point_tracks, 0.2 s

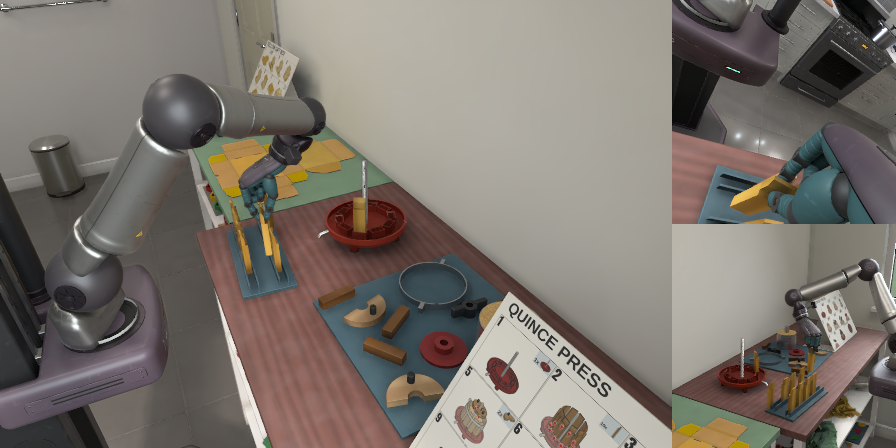R -161 -21 1068, 5 85 53, -100 7 -1, 0, tips 15 38 124, 16 56 125, 6 44 66, -10 40 58, -21 40 53. Base. Camera 736, -5 -85 -53
0: (253.5, 162.7, 1.005)
1: (265.6, 212.8, 1.069)
2: (256.4, 213.4, 1.068)
3: (0.015, 0.038, 0.124)
4: (0.016, 0.056, 0.125)
5: (0.006, 0.044, 0.066)
6: (-0.010, 0.040, 0.058)
7: (-0.021, 0.040, 0.053)
base: (0.000, 0.000, 0.000)

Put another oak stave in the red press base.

0: (252.3, 139.5, 0.982)
1: (264.1, 192.9, 1.043)
2: (255.5, 191.9, 1.049)
3: (0.017, 0.052, 0.119)
4: (0.018, 0.041, 0.120)
5: (0.006, 0.044, 0.063)
6: (-0.010, 0.041, 0.057)
7: (-0.021, 0.041, 0.052)
